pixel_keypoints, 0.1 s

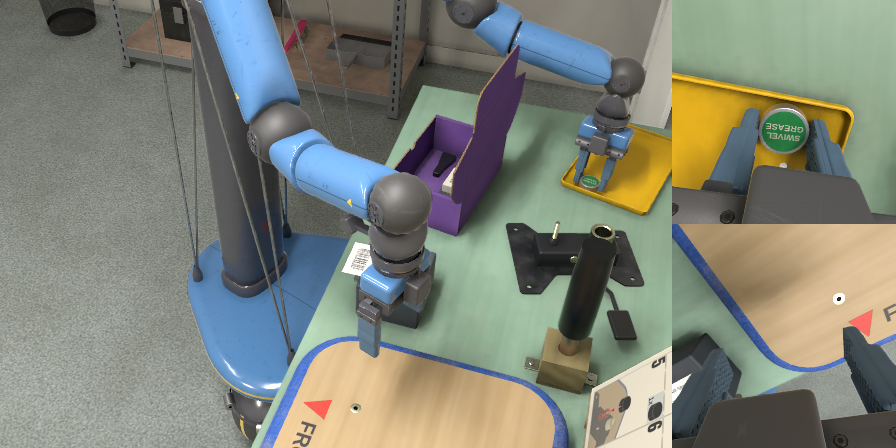R 78 139 1112, 0 73 68, -63 53 -57, 94. L 518 -91 1610, -9 82 56, -84 -37 40, 41. Base. Camera 1049, 0 -73 -68

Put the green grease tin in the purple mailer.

R559557500 L769354500740425499765439501 B500500500
